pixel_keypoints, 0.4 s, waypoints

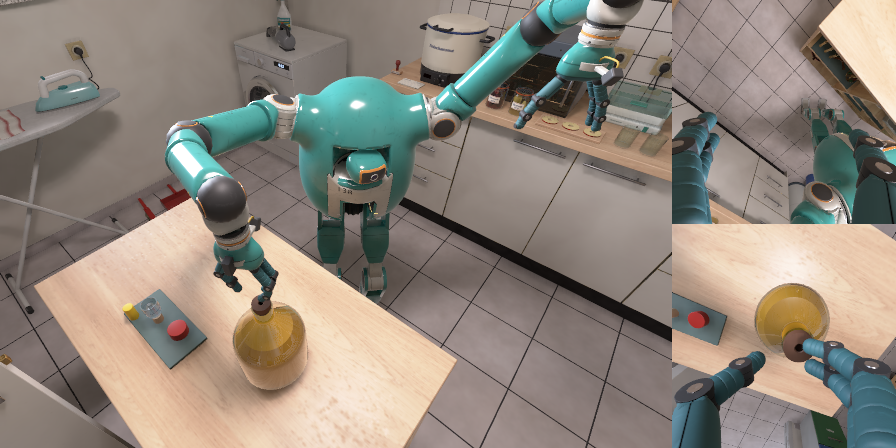R -173 130 700, 1 72 70, 98 14 -16, 37, tips 0 -27 145, 12 26 146, -12 28 146. L 446 -205 701, 0 72 70, -100 1 -1, 126, tips 0 75 145, 12 -74 147, -12 -74 147. Base. Camera 1668, 0 -72 -70

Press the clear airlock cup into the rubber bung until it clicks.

R334532587335582580371592575t500486500i500514500m500513500 L749254500683348500755347500 B500500500
